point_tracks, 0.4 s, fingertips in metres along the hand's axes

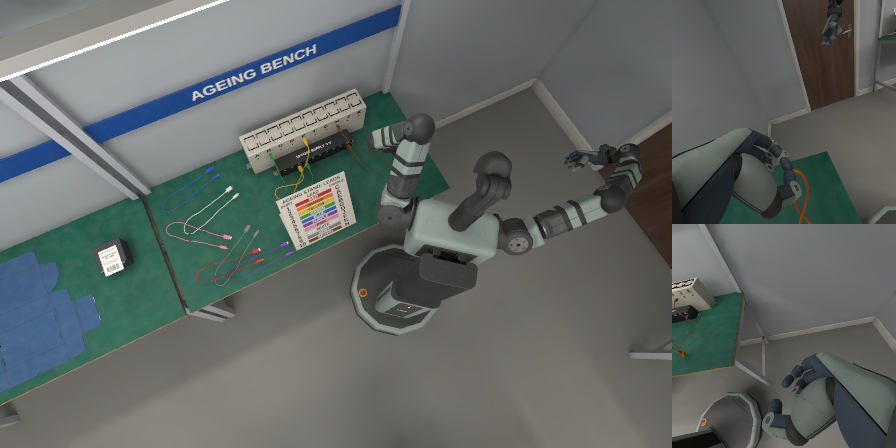R 895 -223 1535, -72 54 44, -1 -64 77, 10, tips 14 23 91, 14 55 91, 6 37 62, -8 34 56. L 313 -248 1572, 29 58 76, -71 67 -24, 0, tips 15 -30 91, 17 -40 91, 6 -38 53, -8 -36 47. Base. Camera 2523, 2 -30 -95
0: (596.0, 146.5, 1.482)
1: (566.6, 167.8, 1.524)
2: (563.1, 163.7, 1.547)
3 thumb: (0.014, 0.023, 0.091)
4 index: (0.014, 0.055, 0.091)
5 middle: (0.006, 0.037, 0.062)
6 ring: (-0.008, 0.034, 0.056)
10: (409.1, 138.4, 1.481)
11: (411.8, 162.3, 1.570)
12: (415.1, 159.1, 1.575)
13 thumb: (0.015, -0.030, 0.091)
14 index: (0.017, -0.040, 0.091)
15 middle: (0.006, -0.038, 0.053)
16 ring: (-0.008, -0.036, 0.047)
base: (0.000, 0.000, 0.000)

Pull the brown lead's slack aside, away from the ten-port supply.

0: (596.0, 146.4, 1.482)
1: (566.7, 167.7, 1.523)
2: (563.1, 163.6, 1.547)
3 thumb: (0.014, 0.022, 0.091)
5 middle: (0.006, 0.036, 0.062)
10: (418.3, 136.1, 1.493)
11: (420.3, 160.1, 1.582)
12: (423.7, 157.0, 1.587)
13 thumb: (0.015, -0.036, 0.088)
14 index: (0.017, -0.035, 0.087)
15 middle: (0.006, -0.037, 0.053)
16 ring: (-0.008, -0.035, 0.048)
